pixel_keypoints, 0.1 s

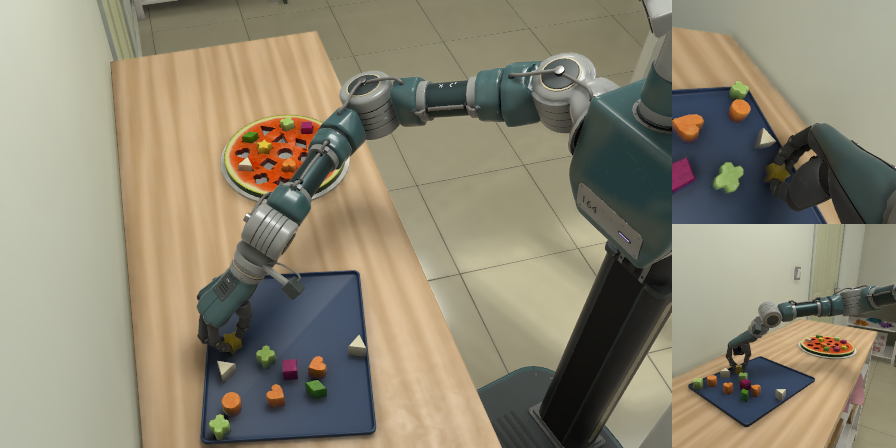R -183 198 1218, 1 68 73, -83 42 -38, 16, tips 15 31 124, 23 61 125, 6 62 125, -10 40 63, -21 39 57. Base. Camera 1067, 0 -67 -74

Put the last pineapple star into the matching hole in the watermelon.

R386606500399664498389673502t501507498i499496498m500497499r500500497l500500498
